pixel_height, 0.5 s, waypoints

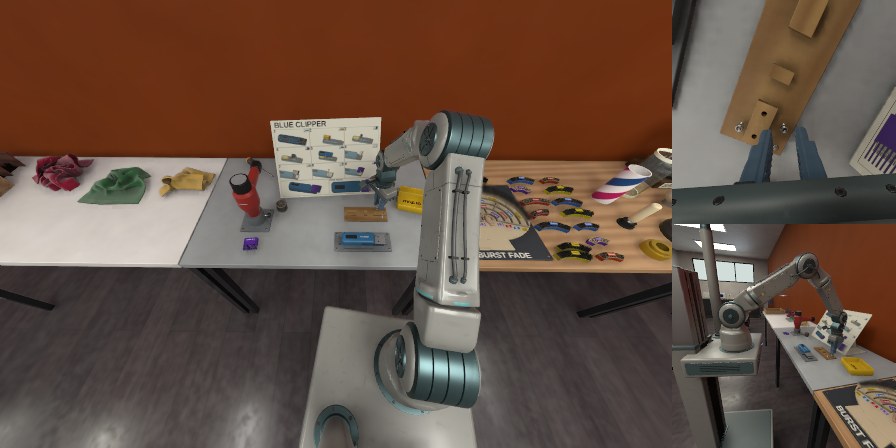R 177 698 609, 1 100 0, -48 0 88, 22. Base. Camera 730, 0 81 59, 100 0 0

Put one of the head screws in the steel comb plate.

R378204027501500500478 B500500500
